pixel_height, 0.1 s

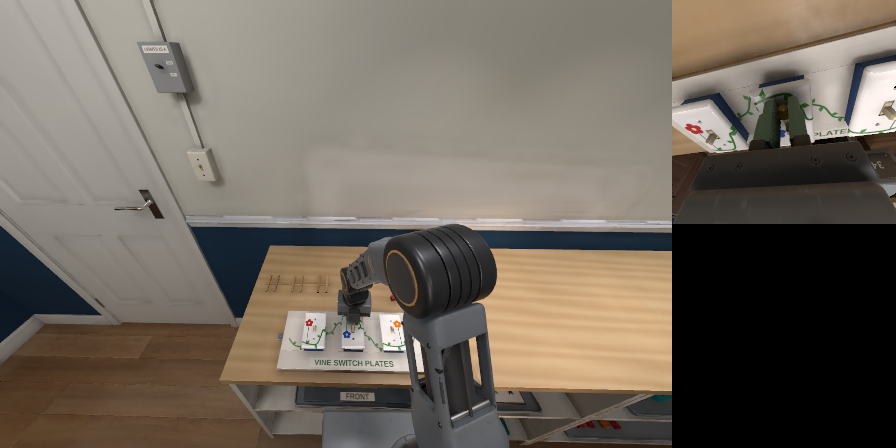R 53 659 386, 0 100 0, 100 0 -6, 14. Base. Camera 731, 0 60 80, 100 0 0

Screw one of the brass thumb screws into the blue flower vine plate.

R352316070500556500486 B500500500
